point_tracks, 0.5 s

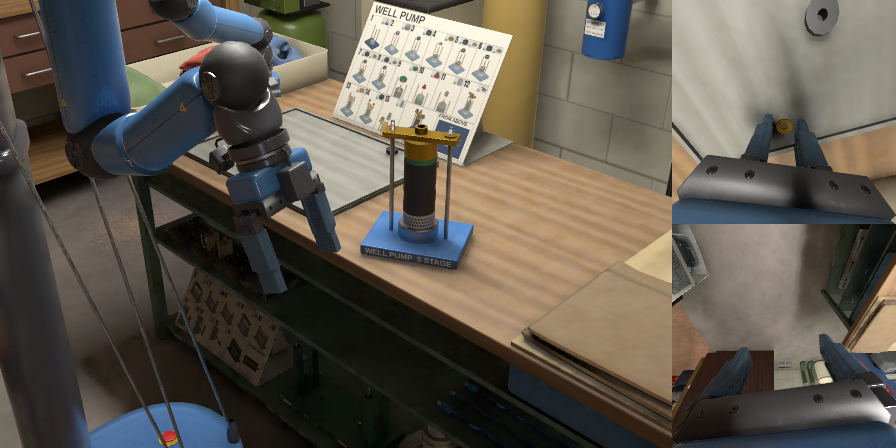R -40 43 961, 31 91 27, 58 -41 71, 94. L -181 -243 2024, 2 87 49, -97 14 -21, 33. Base. Camera 794, -2 -87 -49
0: (265.2, 164.0, 0.929)
1: (269.1, 283.2, 0.921)
2: (329.0, 239.7, 1.001)
10: (257.5, 76.0, 1.965)
11: (249.9, 124.4, 2.018)
12: (271.2, 122.0, 2.029)
base: (0.000, 0.000, 0.000)

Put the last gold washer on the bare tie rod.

0: (265.2, 163.9, 0.928)
1: (269.0, 283.2, 0.920)
2: (329.0, 239.6, 1.001)
10: (257.6, 75.9, 1.965)
11: (253.8, 123.9, 2.020)
12: (267.4, 122.4, 2.027)
